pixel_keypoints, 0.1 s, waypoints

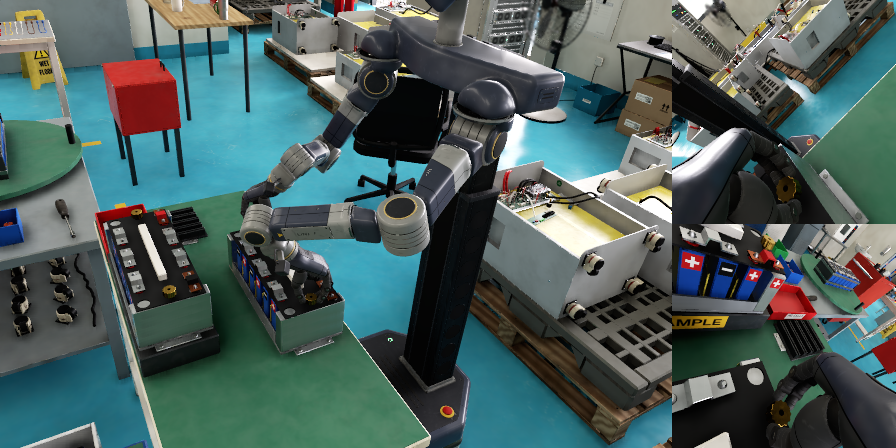R -216 -4 1481, -5 85 53, -92 -24 30, 21, tips 15 28 124, 24 64 125, 5 64 125, -10 43 56, -22 41 51. L -57 169 1239, -5 83 56, -95 12 -27, 21, tips 15 -28 124, 24 -64 125, 6 -64 125, -10 -43 56, -22 -42 51. Base. Camera 962, 6 -83 -55

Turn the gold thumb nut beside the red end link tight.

R420439500431499501412495499t500496500i500506500m500507500r500499502l500500501 L476546500464613496485603504t501505500i500494500m500493500r500501502l501501502 B500500499
